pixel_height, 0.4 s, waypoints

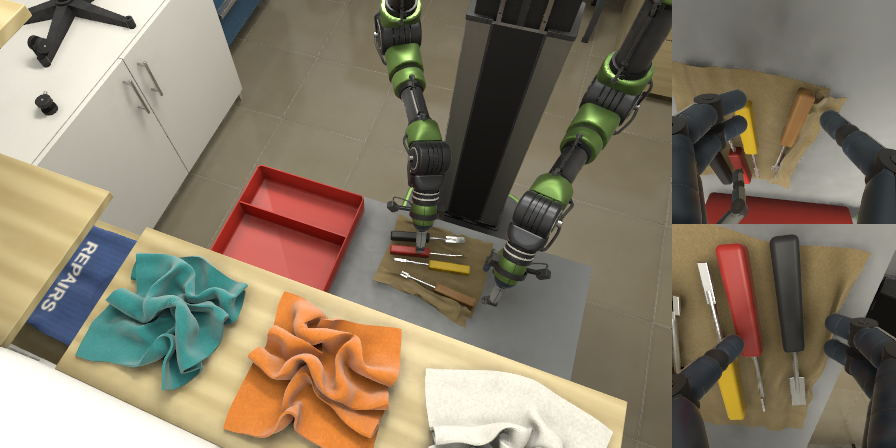R 125 1136 586, 0 100 0, 13 0 99, 66, tips 0 -42 146, 12 41 147, -12 40 147. L 265 1094 431, -16 98 6, -30 1 -95, 59, tips 0 39 146, 12 -38 147, -12 -38 147. Base. Camera 1183, -7 88 48, 100 8 0

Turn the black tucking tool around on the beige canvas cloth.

R418236048500500500503t500499500i500501500m500501500 L488283089500500500501t500500500i500500500m500500500 B500500500
